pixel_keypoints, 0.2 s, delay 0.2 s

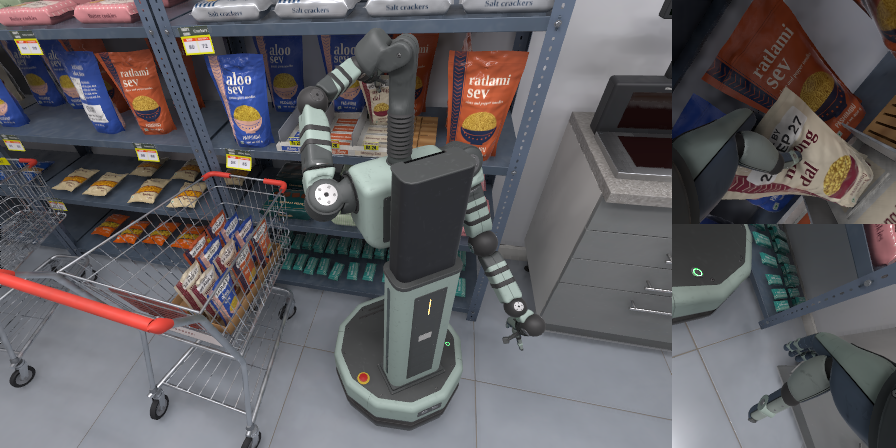R 647 406 1310, 26 80 54, -3 -55 84, 81, tips 13 -10 103, 18 89 104, 3 90 105, -11 90 102. L 170 -528 1402, 23 42 88, -31 89 -34, 6, tips 13 -28 105, 18 -47 105, 3 -45 105, -11 -41 103. Base. Camera 1631, -8 -74 -67

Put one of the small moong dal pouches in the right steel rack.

R676633500683683500670649500 L540261507543300508544296505t500496499i500502499m500500500r500501500
